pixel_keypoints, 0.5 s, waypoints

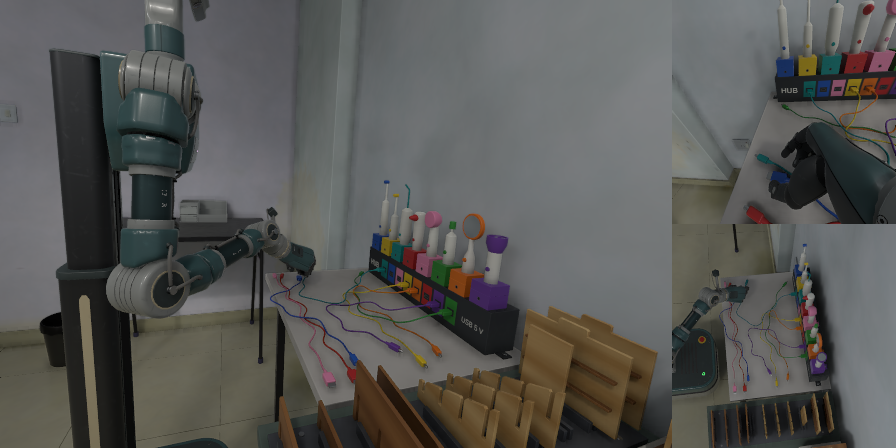R -111 140 1004, -12 63 77, 99 1 14, 22, tips 15 21 124, 15 73 126, 6 43 74, -10 40 66, -22 39 60. Base. Camera 355, 6 -98 -17

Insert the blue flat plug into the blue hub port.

R466546504459578504470578503t500500500i500500500m500500500r500500500l500500500 B500500500
